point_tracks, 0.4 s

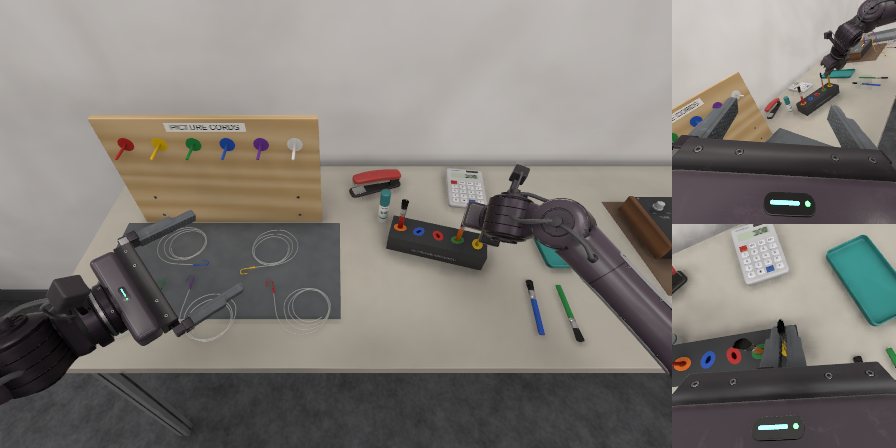R 321 0 758, 24 4 97, 93 28 -24, 5. L -169 41 477, 73 -45 51, 59 79 -15, 110. Camera 676, 0 -67 -74
0: (496.7, 220.0, 0.642)
1: (479.5, 221.3, 0.761)
2: (491.7, 224.6, 0.755)
10: (114.9, 304.6, 0.416)
11: (235.4, 293.3, 0.467)
12: (183.0, 215.4, 0.487)

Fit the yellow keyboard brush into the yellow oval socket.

0: (492.4, 229.8, 0.661)
1: (477.5, 229.4, 0.779)
2: (486.9, 232.1, 0.775)
10: (115.1, 304.4, 0.416)
11: (235.5, 293.2, 0.467)
12: (183.1, 215.3, 0.487)
